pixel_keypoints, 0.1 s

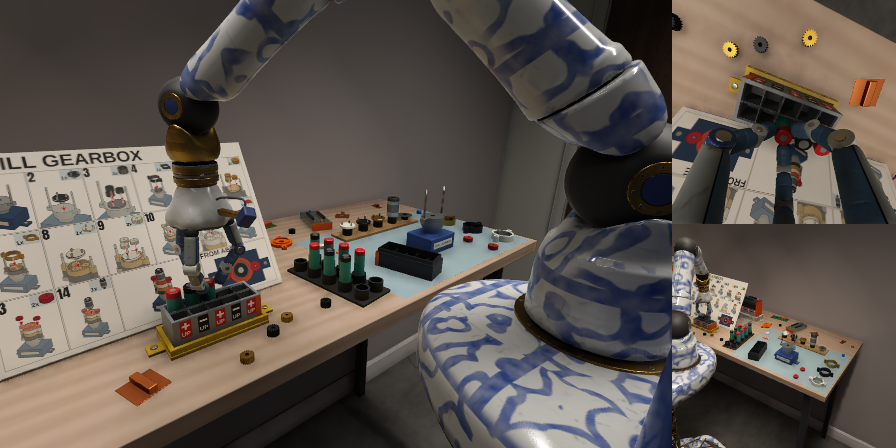R -198 84 544, -2 95 31, -86 14 -49, 21, tips 0 -19 145, 15 9 146, -16 9 146. Base. Camera 332, 2 -95 -30

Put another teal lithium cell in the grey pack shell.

R363468500387575504354586495t500496501i505503501m496502501 B500500500
